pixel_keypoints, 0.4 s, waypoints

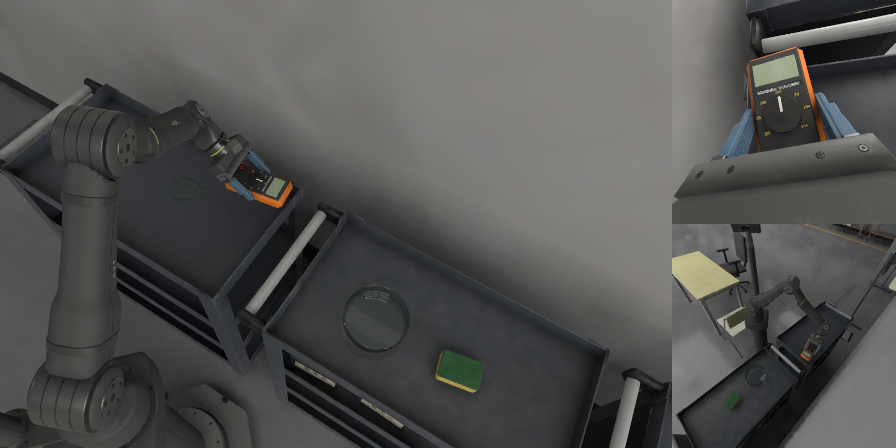R -203 -106 1234, 61 62 50, -38 78 -50, 80. Camera 1102, 6 -52 -85

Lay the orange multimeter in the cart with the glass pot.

R396397494438425492422465496
